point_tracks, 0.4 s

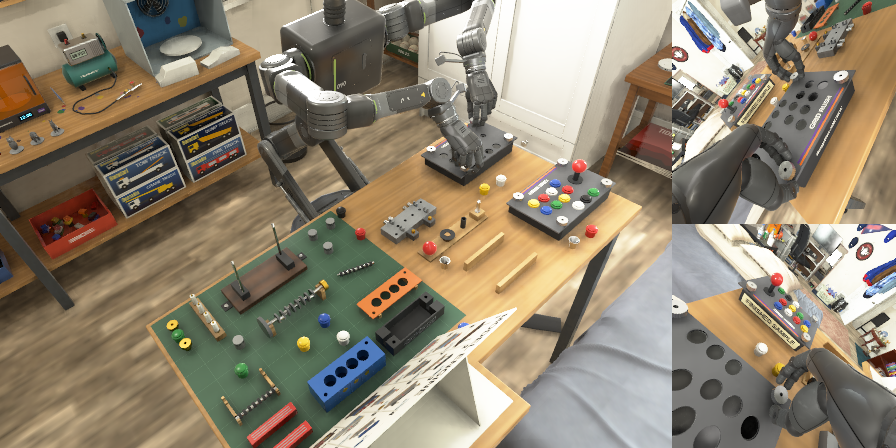R 355 -161 1349, 10 71 70, 72 44 -54, 29, tips 15 25 124, 24 68 125, 6 68 125, -10 41 66, -21 39 60. L 423 -321 1501, 10 71 70, -19 -68 71, 29, tips 15 -25 125, 24 -69 126, 6 -68 126, -10 -40 66, -21 -39 60. Base. Camera 1735, -10 -70 -70
0: (468.2, 127.7, 1.264)
1: (456.5, 161.2, 1.362)
2: (471.8, 167.8, 1.335)
3: (0.015, 0.025, 0.124)
4: (0.024, 0.068, 0.125)
5: (0.006, 0.068, 0.125)
6: (-0.010, 0.041, 0.066)
7: (-0.021, 0.039, 0.060)
10: (477.1, 82.7, 1.417)
11: (469.9, 114.0, 1.519)
12: (476.1, 122.4, 1.484)
13: (0.015, -0.025, 0.125)
14: (0.024, -0.069, 0.126)
15: (0.006, -0.068, 0.126)
16: (-0.010, -0.040, 0.066)
17: (-0.021, -0.039, 0.060)
base: (0.000, 0.000, 0.000)

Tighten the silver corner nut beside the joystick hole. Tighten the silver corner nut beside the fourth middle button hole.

0: (468.2, 127.9, 1.264)
1: (454.9, 164.8, 1.351)
2: (473.0, 164.2, 1.346)
3: (0.014, 0.025, 0.124)
5: (0.007, 0.068, 0.125)
10: (477.3, 82.9, 1.416)
11: (466.0, 116.1, 1.513)
12: (480.7, 120.5, 1.488)
13: (0.016, -0.025, 0.124)
14: (0.024, -0.069, 0.125)
15: (0.006, -0.068, 0.125)
